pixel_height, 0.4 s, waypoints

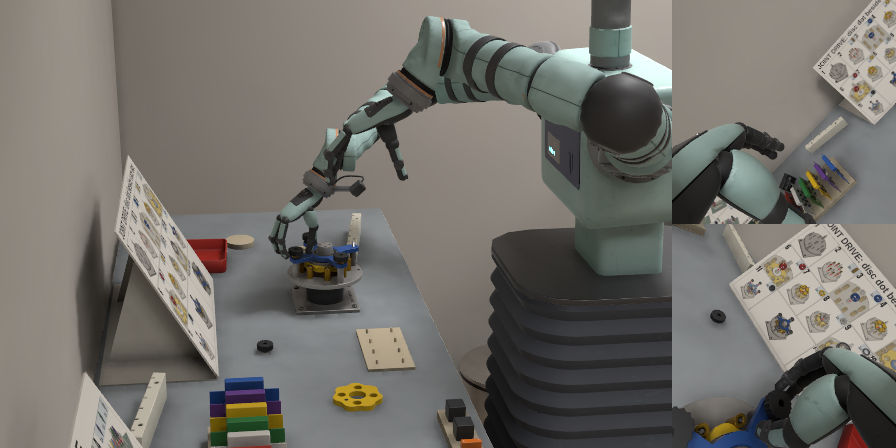R -69 744 1924, 2 100 0, -91 2 -41, 33, tips 13 16 104, 17 62 105, 3 62 105. L 44 455 1465, 0 100 0, 99 0 11, 81, tips 13 10 103, 18 -89 104, 3 -90 105. Base. Camera 859, 0 34 94, 100 0 0

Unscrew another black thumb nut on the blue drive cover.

R295249117502593502499t500500500i501500500m500500500 L366173405500500500500 B501501500
